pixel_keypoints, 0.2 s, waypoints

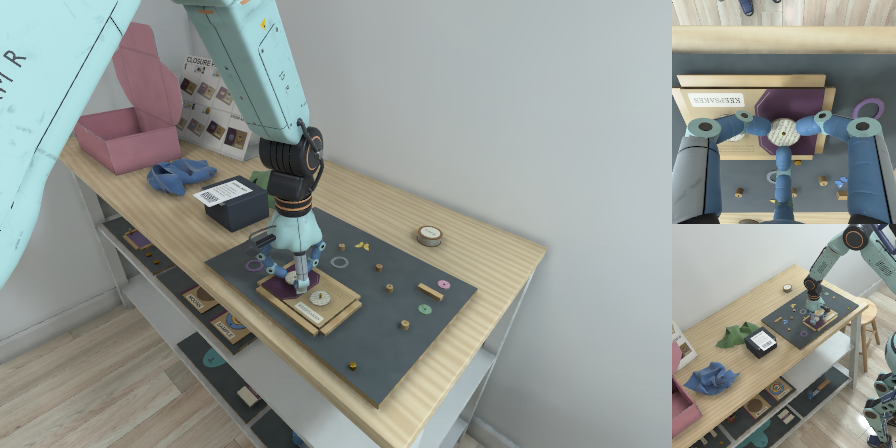R -75 100 670, -4 84 54, -31 -52 79, 32, tips 0 -24 132, 21 11 132, -21 12 132. Base. Camera 483, 3 -84 -54

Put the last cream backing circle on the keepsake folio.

R457505508461595516457575499t500508496i488494493m512494493 B499500500
